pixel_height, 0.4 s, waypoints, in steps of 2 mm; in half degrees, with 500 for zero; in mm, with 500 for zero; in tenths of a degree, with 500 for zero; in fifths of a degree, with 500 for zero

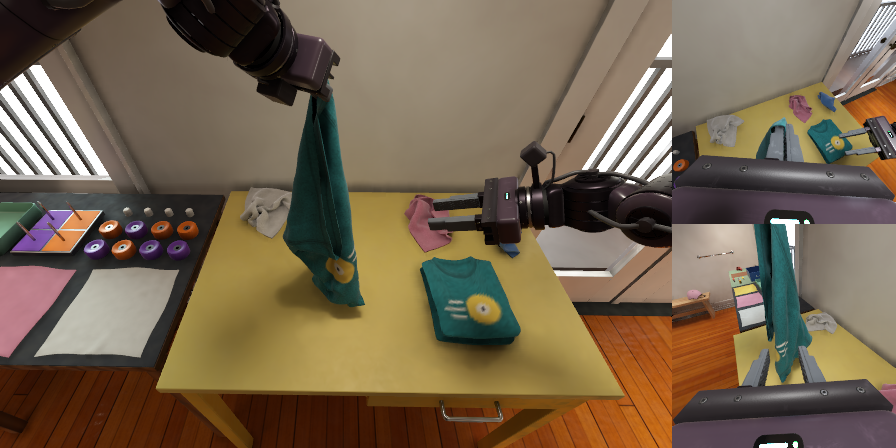R 176 380 400, -85 42 33, 36 0 93, 41. L -21 193 459, 39 64 66, 86 0 -51, 2. Base. Head 0 45. Camera 1532, 0 71 70, 100 0 0

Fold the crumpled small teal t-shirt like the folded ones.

R438213576 L320090670500500500498 B500500500
